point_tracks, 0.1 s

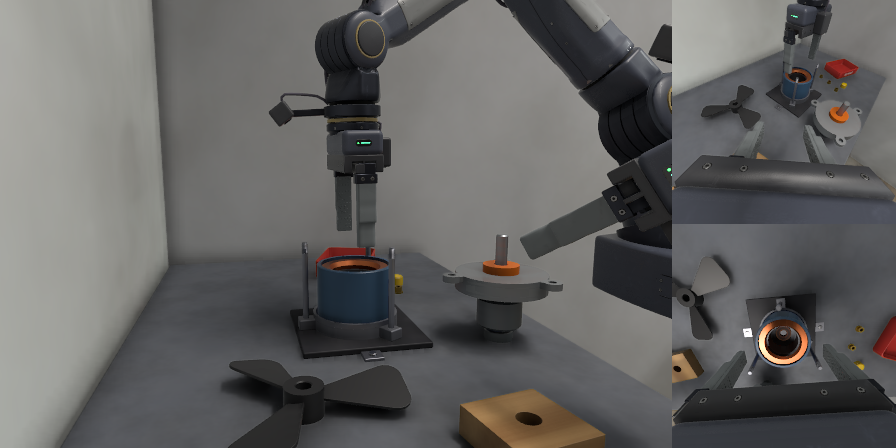R 23 6 623, 2 99 15, -19 -15 97, 110. L 188 11 427, -64 45 63, 65 -12 75, 56. Base. Camera 235, -1 -99 -15
0: (351.5, 131.4, 0.605)
1: (366.0, 236.5, 0.560)
2: (342.5, 220.4, 0.686)
10: (704.8, 163.7, 0.351)
11: (564.5, 230.1, 0.455)
12: (536.2, 242.5, 0.398)
base: (0.000, 0.000, 0.000)

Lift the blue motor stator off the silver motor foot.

0: (352.9, 142.6, 0.606)
1: (367.0, 248.4, 0.562)
2: (343.4, 230.1, 0.688)
10: (705.5, 163.8, 0.351)
11: (564.9, 230.1, 0.455)
12: (536.6, 242.4, 0.398)
